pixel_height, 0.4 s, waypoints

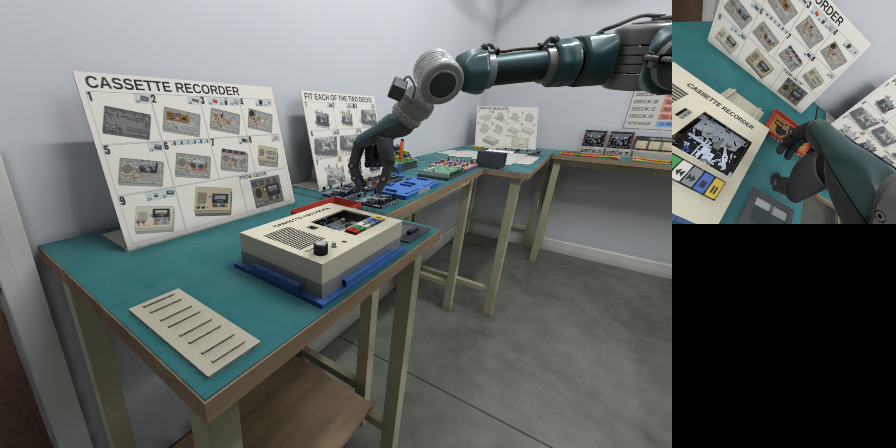R 74 143 644, -1 100 -1, -80 0 61, 28, tips 15 26 124, 24 68 125, 6 68 125, -10 40 66, -22 40 59. Base. Camera 253, 1 34 94, 100 -3 0

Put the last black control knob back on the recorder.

R374201058500500500500t500499500i500501500m500500499r500500500l500500500 B500500500
